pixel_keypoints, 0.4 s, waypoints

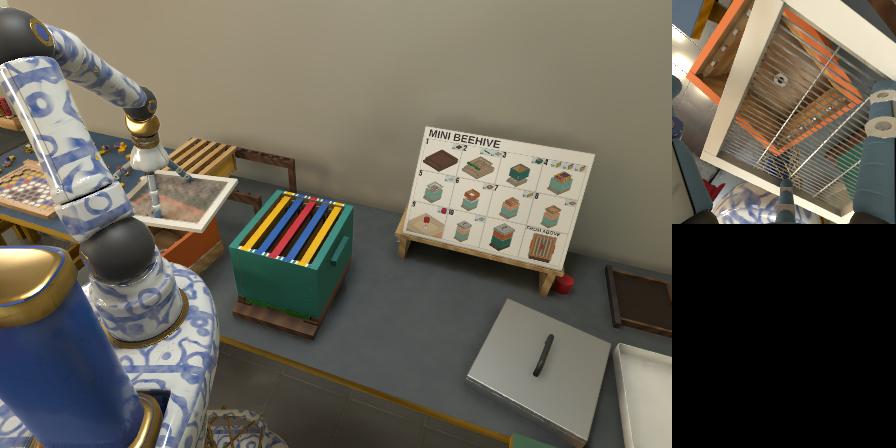R -471 -80 1123, -12 76 64, 97 22 -8, 142, tips 0 -105 130, 84 53 139, -83 52 139. Base. Camera 884, 0 -78 -62

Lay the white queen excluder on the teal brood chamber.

R336384464309445446374449481t500500500i522500476m475502473 B500500500
